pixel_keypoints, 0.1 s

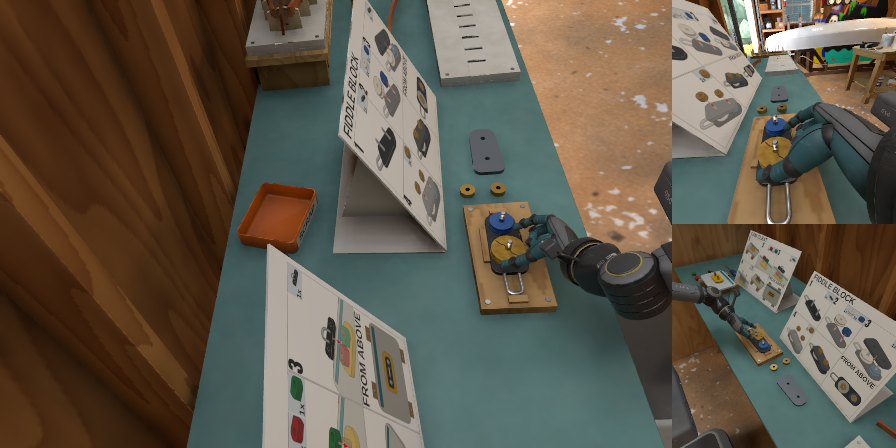R 275 31 816, -59 24 77, 43 -72 54, 44, tips 13 0 105, 13 78 105, 5 36 63. Base. Camera 724, -12 -64 -76

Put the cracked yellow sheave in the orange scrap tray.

R743511518666561515678512517t500500500i500500501m500500500
